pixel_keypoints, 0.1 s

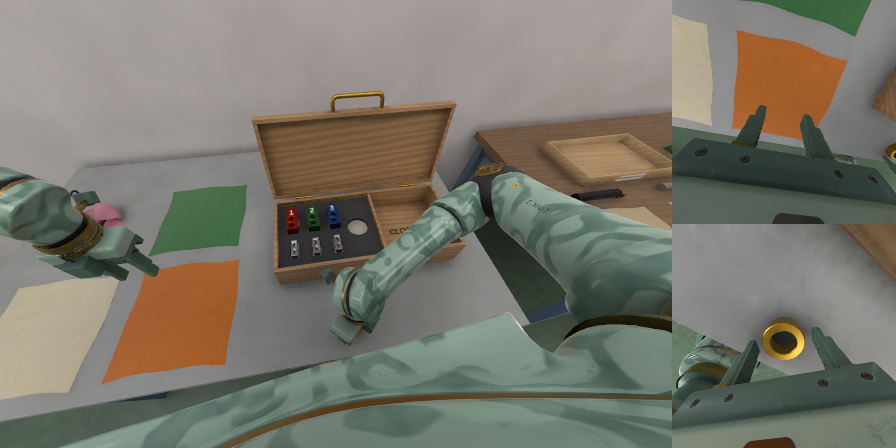R 41 234 531, 0 59 81, 58 -66 48, 74. L -401 96 450, 0 58 81, 99 -12 8, 49. Base. Head -14 54. Camera 594, 0 -58 -81

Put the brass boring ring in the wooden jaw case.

R520625500510661518522632482 L246523500 B500500500
